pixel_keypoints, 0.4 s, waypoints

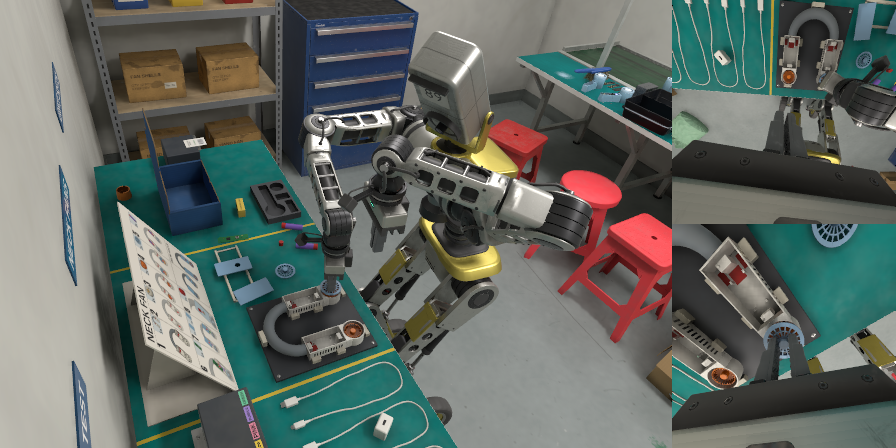R -12 154 1239, -8 76 65, -2 -65 76, 14. L 82 40 964, -8 75 65, -28 -64 71, 4. Base. Camera 983, 8 -76 -65

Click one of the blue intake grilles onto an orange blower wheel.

R498540504494595506494584501 L548458500537521502542536498 B500500500
